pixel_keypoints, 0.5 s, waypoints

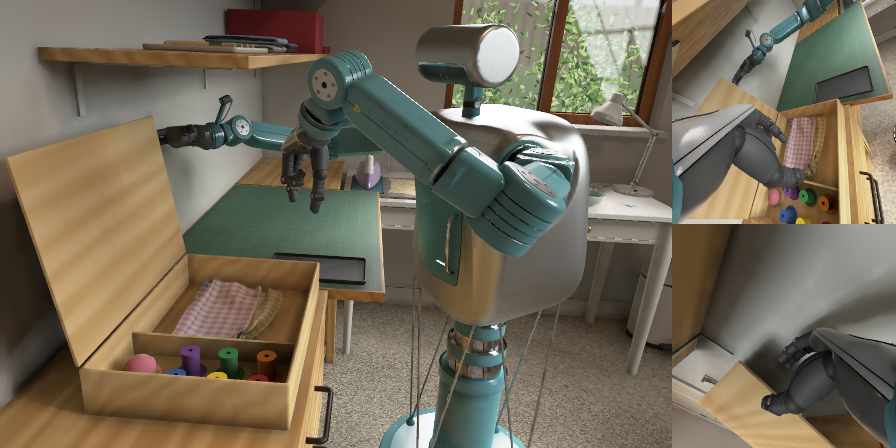R -377 -185 1120, -7 32 -94, -99 5 9, 56, tips 15 11 125, 24 82 125, 7 83 125. L -53 -40 821, -4 95 32, 59 28 -75, 31, tips 15 -15 125, 15 -79 125, 7 -43 74. Base. Camera 532, 4 -95 -32

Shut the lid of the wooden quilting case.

R344366471337378468311380467t500509500i500494500m500494500 L469351500474467503460457498t500499500i500500500m500500500 B500501500
